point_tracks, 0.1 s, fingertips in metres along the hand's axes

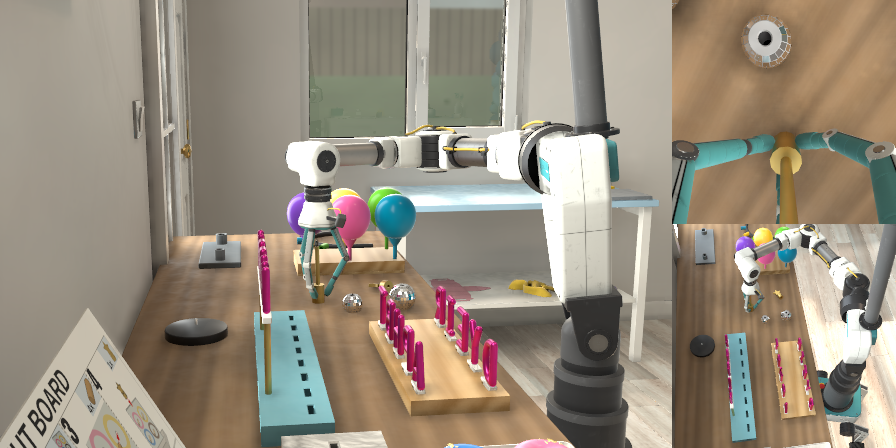R -38 148 1727, 0 98 18, -99 3 -12, 23, tips 0 -17 199, 16 10 199, -16 9 199. Base. Camera 493, 0 -98 -19
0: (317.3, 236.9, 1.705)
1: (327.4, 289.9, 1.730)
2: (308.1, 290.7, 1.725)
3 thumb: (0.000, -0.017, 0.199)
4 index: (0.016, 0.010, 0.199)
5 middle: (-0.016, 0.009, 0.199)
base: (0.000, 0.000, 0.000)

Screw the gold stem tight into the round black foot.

0: (317.3, 236.9, 1.705)
1: (323.8, 290.1, 1.729)
2: (311.7, 290.5, 1.726)
3 thumb: (0.000, -0.003, 0.195)
4 index: (-0.002, -0.001, 0.193)
5 middle: (0.002, -0.002, 0.193)
